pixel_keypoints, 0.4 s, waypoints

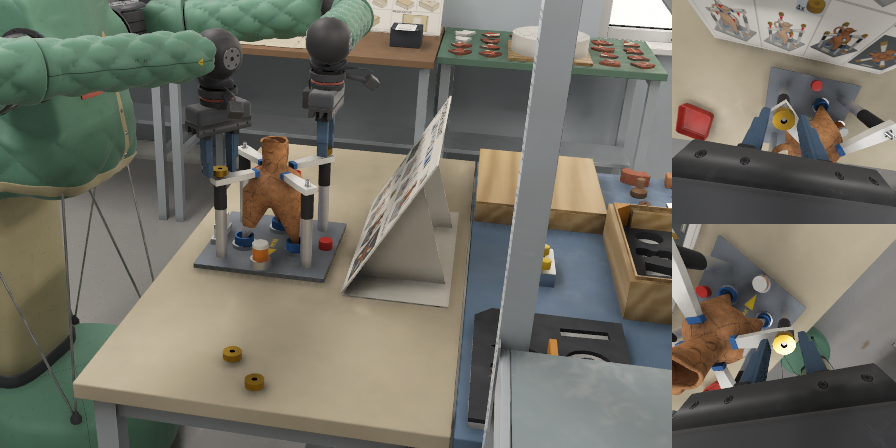R -212 -103 1538, -3 91 42, -76 25 -60, 39. L -21 -153 1660, -4 91 42, -21 40 -89, 39. Camera 752, 3 -91 -42

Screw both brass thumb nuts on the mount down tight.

R382319500385406506382423494 L490295500498389504480377496
